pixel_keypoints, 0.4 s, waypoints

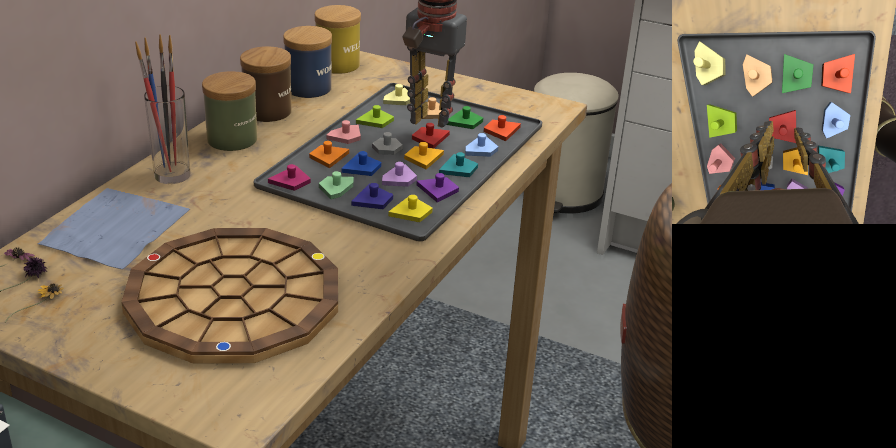R 166 -195 1842, 0 84 54, 86 27 -43, 34. Base. Camera 1721, 0 -85 -53

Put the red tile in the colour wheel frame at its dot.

R597252506 B500500500
